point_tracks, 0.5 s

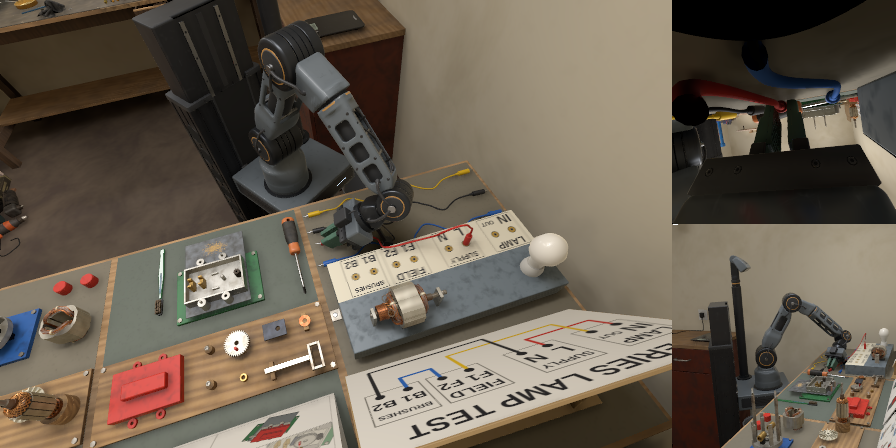R -15 34 735, -72 45 53, 7 81 -59, 12. Base. Camera 643, -8 -57 -82
0: (368.4, 214.1, 0.672)
1: (328.5, 232.1, 0.745)
2: (329.3, 243.2, 0.726)
base: (0.000, 0.000, 0.000)

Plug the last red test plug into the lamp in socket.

0: (369.4, 183.2, 0.616)
1: (334.8, 218.0, 0.688)
2: (334.1, 223.7, 0.672)
